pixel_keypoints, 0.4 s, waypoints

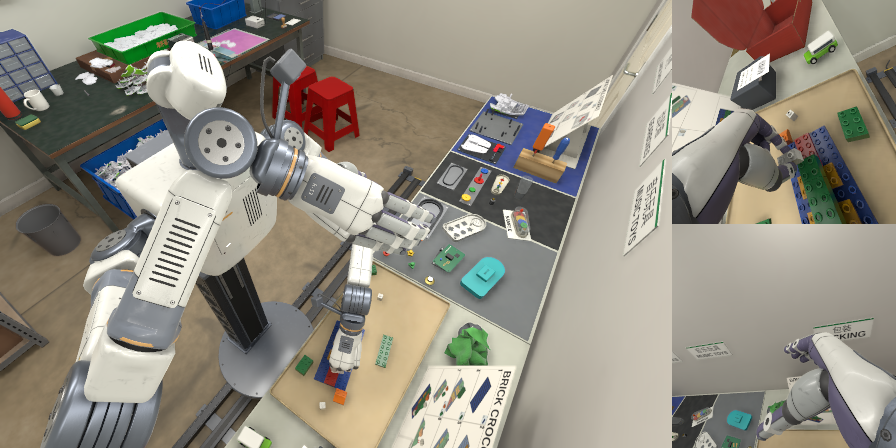R 73 -35 457, 61 2 79, 66 55 -52, 96, tips 15 -12 123, 21 106 124, 4 106 125, -13 107 122, -28 104 102. L 10 391 952, 0 64 77, 27 -74 61, 3, tips 15 -34 124, 16 -59 125, 6 -45 63, -10 -43 56, -22 -42 51. Base. Camera 1052, 0 -64 -77

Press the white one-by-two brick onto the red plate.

R499447500 L492707495494725492492733498t502485495i502515494m500500500r500500500l501501501 B500500500
